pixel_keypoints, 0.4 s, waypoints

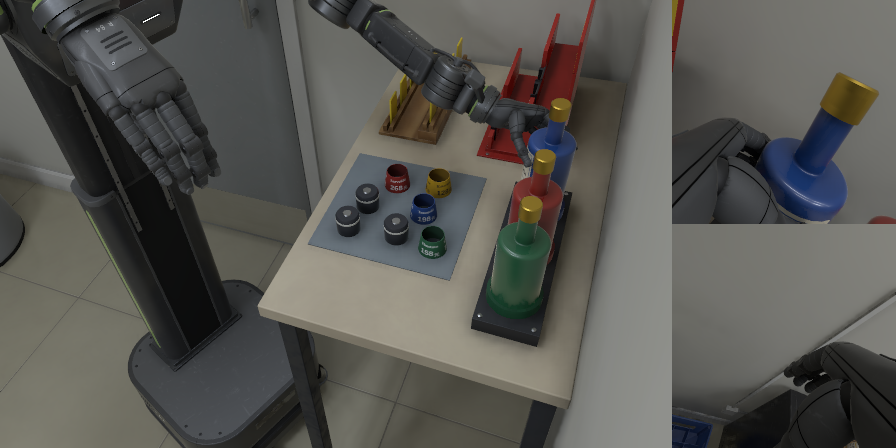R -142 -68 544, 9 69 72, 71 46 -52, 81, tips 13 -10 103, 18 89 104, 3 90 105, -11 90 102, -24 88 86. L 338 -113 997, 34 89 -30, -94 30 -17, 66, tips 13 -2 105, 16 -81 106, 2 -80 105, -11 -78 102, -23 -78 91. Base. Camera 823, -9 -69 -72

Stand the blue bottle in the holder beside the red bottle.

R291193500305349500371417500 L676308507688409509727390506t505457491i501518502m501514499r501508500l500499500 B500500500
